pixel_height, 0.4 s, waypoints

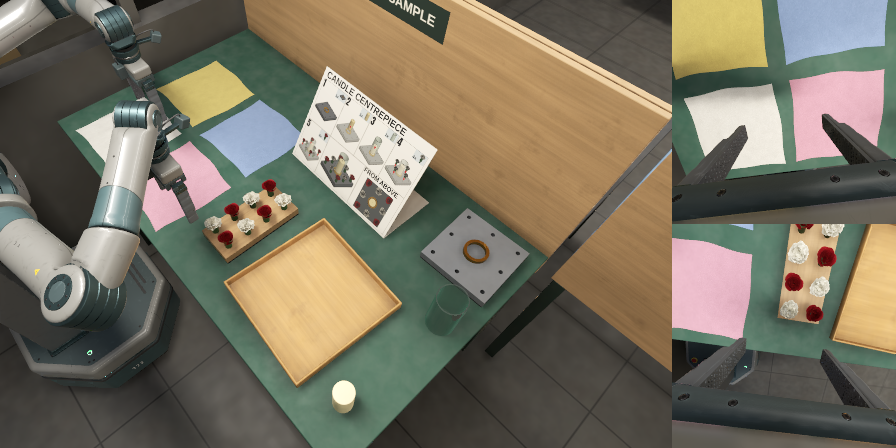R -370 856 616, 0 100 0, 67 0 -74, 119. L -535 900 988, 0 100 0, 67 0 -74, 119. Base. Camera 1078, 1 84 54, 100 -1 0

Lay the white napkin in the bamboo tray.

R155184212500499500494 L149098169500500500494 B500500500
